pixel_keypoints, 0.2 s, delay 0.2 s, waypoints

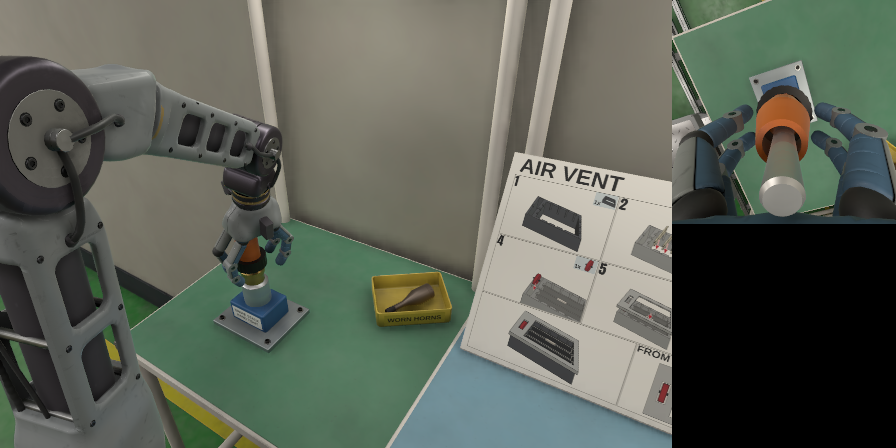R -146 69 873, -8 73 68, 78 -39 50, 68, tips 18 -42 146, 18 42 146, -18 41 146, -18 -41 147. Camera 684, -6 -83 -55

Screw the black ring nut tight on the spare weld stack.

R428465535420570498425529526t500500500i500500500r500500500
